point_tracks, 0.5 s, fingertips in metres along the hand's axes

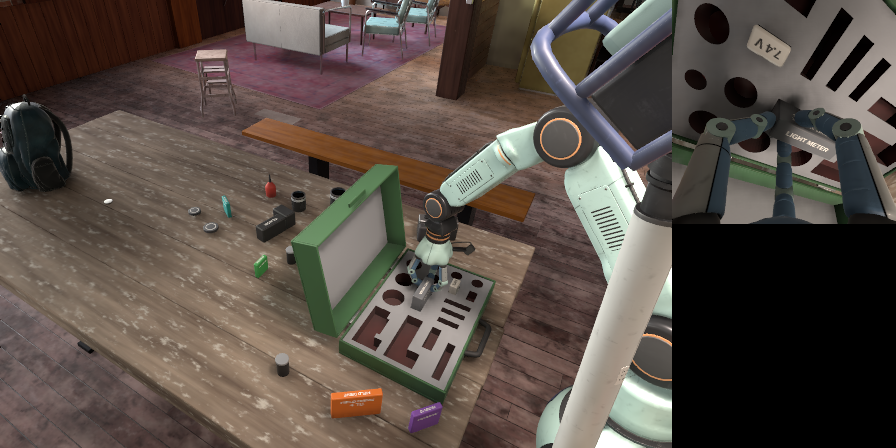R 248 156 1182, -3 82 58, -52 48 -71, 25, tips 0 -18 145, 19 11 146, -18 11 146. Base. Camera 921, 1 -80 -60
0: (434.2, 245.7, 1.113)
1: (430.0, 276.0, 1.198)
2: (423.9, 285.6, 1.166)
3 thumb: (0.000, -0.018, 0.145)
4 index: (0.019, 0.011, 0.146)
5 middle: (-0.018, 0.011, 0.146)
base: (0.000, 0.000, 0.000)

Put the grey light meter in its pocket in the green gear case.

0: (433.5, 249.2, 1.120)
1: (428.4, 280.7, 1.200)
2: (424.3, 287.0, 1.179)
3 thumb: (0.000, -0.005, 0.138)
4 index: (-0.008, 0.001, 0.130)
5 middle: (0.009, 0.001, 0.130)
